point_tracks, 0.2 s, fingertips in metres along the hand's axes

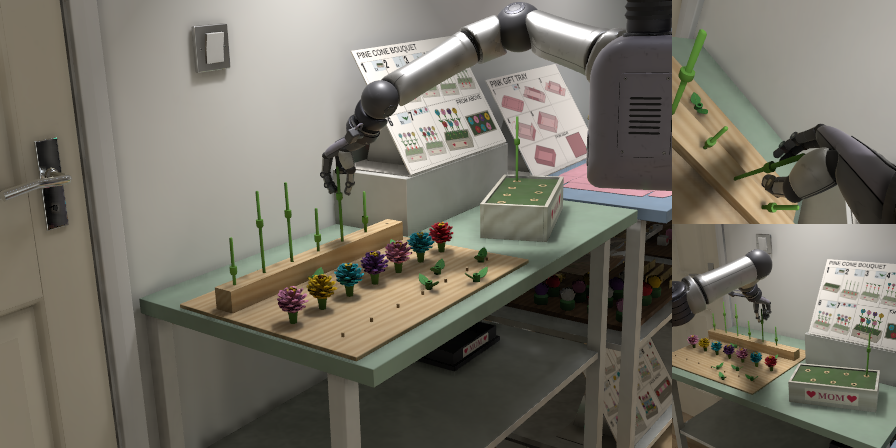R 8 -70 1693, 5 96 28, -77 -14 63, 23, tips 13 21 104, 19 56 105, 5 57 105, -8 34 55. Base. Camera 1311, -5 -96 -27
0: (335.7, 126.2, 1.660)
1: (347.4, 188.4, 1.679)
2: (330.4, 185.9, 1.706)
3 thumb: (0.013, 0.021, 0.104)
4 index: (0.019, 0.056, 0.105)
5 middle: (0.005, 0.057, 0.105)
6 ring: (-0.008, 0.034, 0.055)
base: (0.000, 0.000, 0.000)

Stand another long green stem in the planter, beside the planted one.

0: (336.3, 130.5, 1.662)
1: (346.4, 192.4, 1.684)
2: (332.4, 190.2, 1.707)
3 thumb: (0.013, 0.025, 0.104)
4 index: (0.019, 0.052, 0.105)
5 middle: (0.005, 0.052, 0.105)
